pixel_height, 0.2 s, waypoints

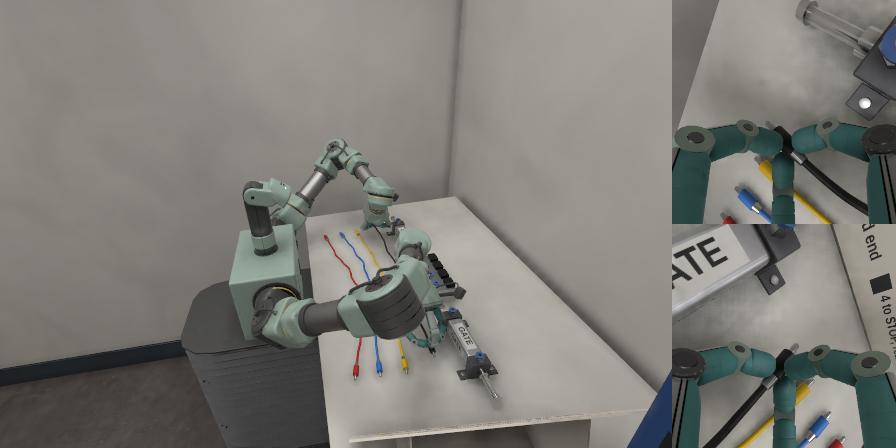R 161 674 572, 8 78 -61, -81 -31 -50, 10, tips 0 -16 132, 8 5 132, -12 7 132. L 81 676 1169, -8 79 61, 91 31 -28, 11, tips 0 16 132, 9 -5 132, -12 -8 132. Base. Camera 718, -5 49 87, 100 9 0

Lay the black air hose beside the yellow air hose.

R428357012501500501490t500504497i500500500m504495496 L371229010499500500489t500497498i500500501m504505497 B500500500
